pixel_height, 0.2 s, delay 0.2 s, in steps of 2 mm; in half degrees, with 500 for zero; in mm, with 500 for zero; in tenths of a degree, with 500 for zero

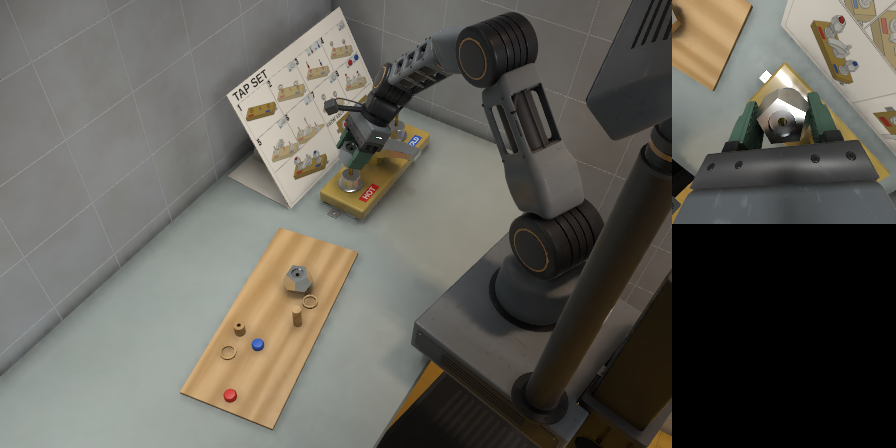R 31 963 1035, -46 87 -16, -35 -1 94, 54. Base. Camera 1938, 0 76 65, 100 0 0

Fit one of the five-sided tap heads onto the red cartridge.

R350159478500500500490 B500500500
